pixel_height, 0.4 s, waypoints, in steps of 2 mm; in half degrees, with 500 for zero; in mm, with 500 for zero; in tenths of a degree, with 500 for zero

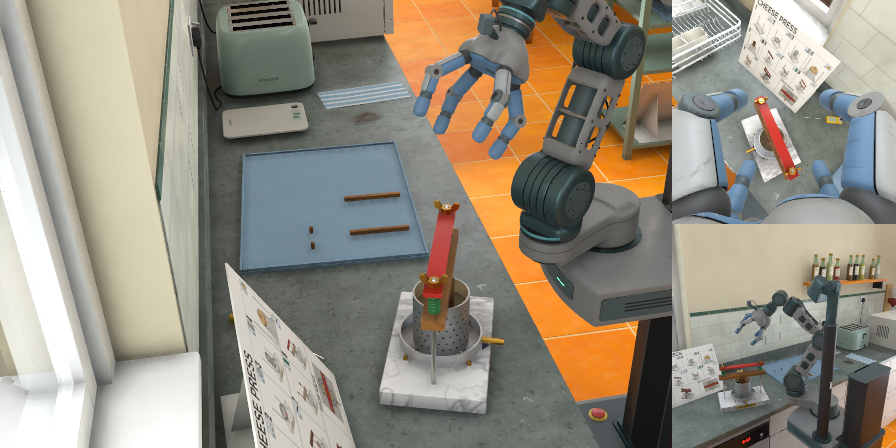R 152 595 1199, -50 74 -45, -31 34 89, 120, tips 0 -70 157, 69 0 157, 0 69 157, -69 0 157. Base. Camera 1927, -3 53 85, 100 6 0

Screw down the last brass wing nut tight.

done
